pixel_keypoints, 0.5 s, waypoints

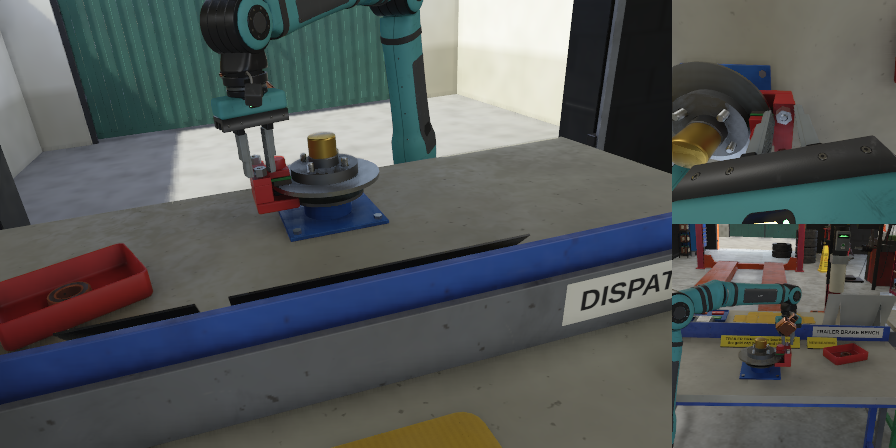R -129 -96 818, 9 90 42, -87 28 -42, 29. Camera 371, -8 -90 -42

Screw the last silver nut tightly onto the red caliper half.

R413306501425407515421421485
